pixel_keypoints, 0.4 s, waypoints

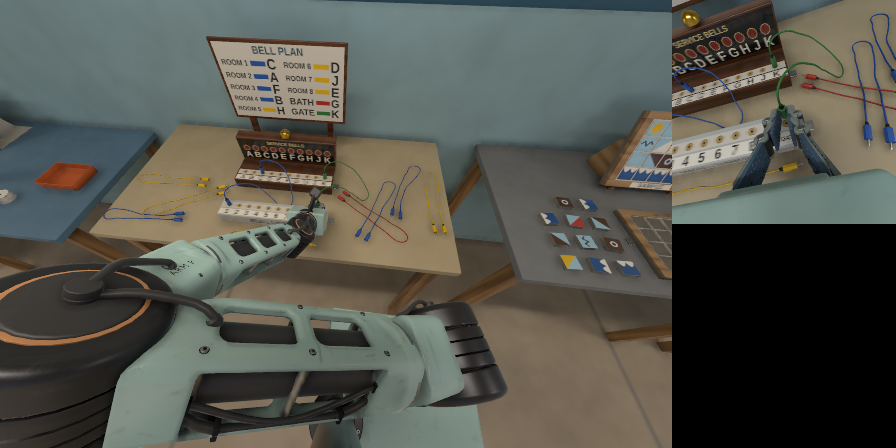R -62 -55 742, 10 -30 95, 99 10 -7, 13. Base. Camera 687, 0 -55 -84

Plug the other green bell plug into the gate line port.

R472495508477478505482479506 B500500500
